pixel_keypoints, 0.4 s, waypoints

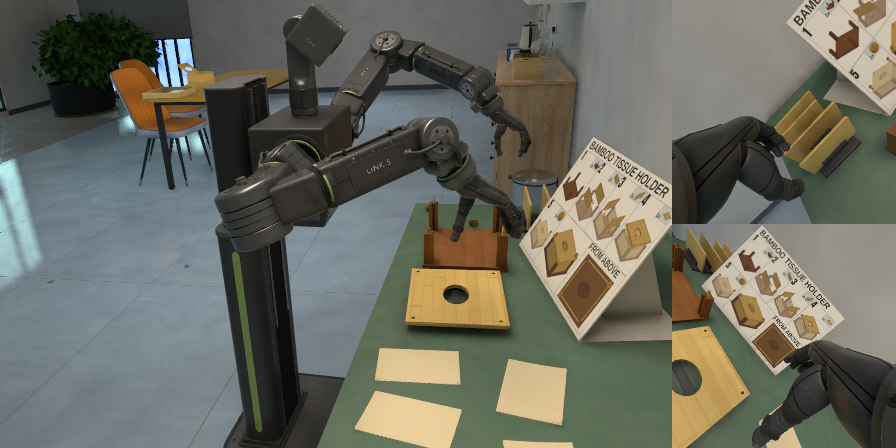R 250 15 967, 7 93 37, 99 -12 12, 81, tips 13 -10 103, 18 89 104, 3 90 105, -11 90 102, -24 88 86. L 461 -191 1506, 5 92 38, -95 -8 31, 39, tips 13 -14 105, 18 -65 106, 3 -65 105, -10 -66 102, -23 -68 92. Base. Camera 592, -6 -93 -37

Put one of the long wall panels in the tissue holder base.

R647411500617517501673507500t500500500i500500500 L712361472699429471716430473t500491500i500510500m500510500r500509500l500510500 B501501500
